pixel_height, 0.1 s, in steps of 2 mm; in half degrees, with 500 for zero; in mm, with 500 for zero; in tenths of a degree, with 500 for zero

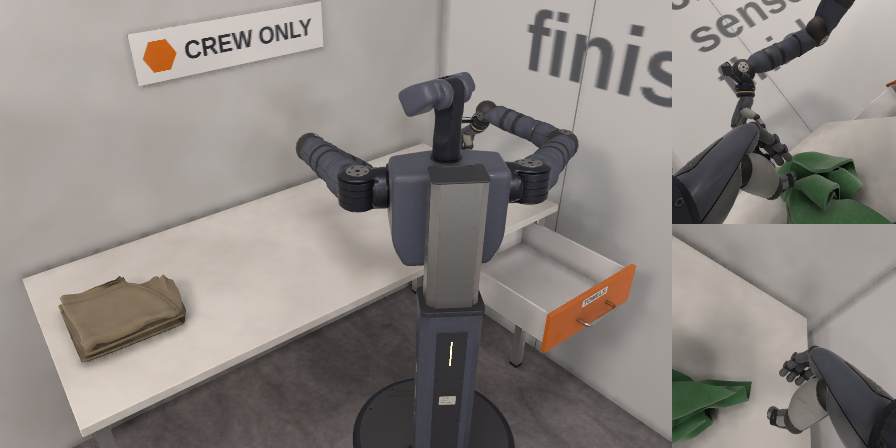R 438 924 2006, 1 100 -5, -33 5 94, 46, tips 15 16 124, 21 78 125, 4 77 125, -13 79 122, -28 81 109. L 303 988 1869, 66 73 17, -71 68 -18, 16, tips 15 -32 125, 21 -61 126, 4 -63 125, -13 -62 122, -28 -64 110. Base. Camera 1877, -2 51 86, 100 4 0

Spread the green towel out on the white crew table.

R463154476500500500499t500500500i500500500m500500500r500500500 L431188444500500500493t500495498i500503499m500501499r500505500l500505500 B500500500
